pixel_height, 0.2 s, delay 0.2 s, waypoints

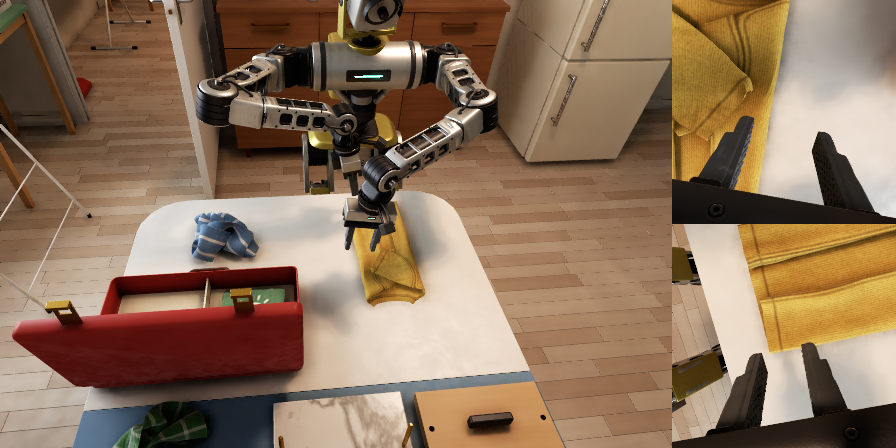R 73 749 946, 19 98 2, 11 0 -99, 30. L 83 755 735, -14 99 -1, -99 -14 -7, 50. Base. Camera 841, 2 68 73, 100 -3 0

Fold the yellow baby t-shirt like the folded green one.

R354187087500501500500 L385235096496522501495 B500500500
